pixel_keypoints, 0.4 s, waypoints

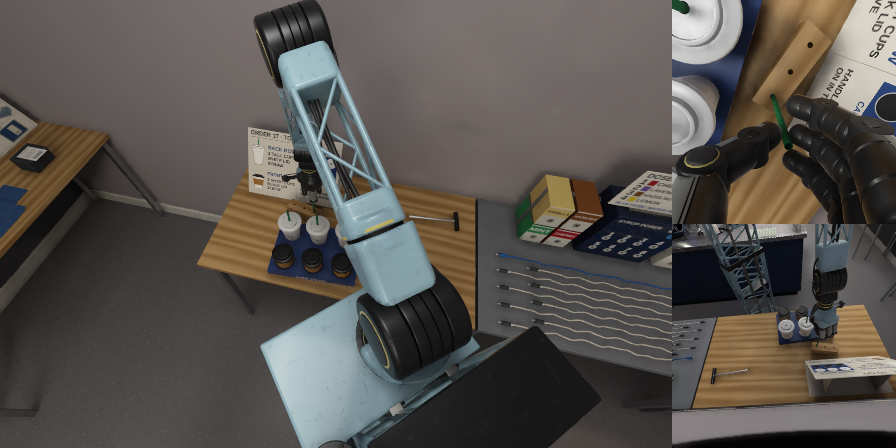R -95 -124 1251, -2 40 91, -16 -90 39, 5, tips 0 -14 177, 30 10 178, 0 15 179, -30 10 178. Base. Camera 1176, 0 -54 -84

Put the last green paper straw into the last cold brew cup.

R474426494476452497475448493t500504499i500500500m500497499r500500500 B501500500
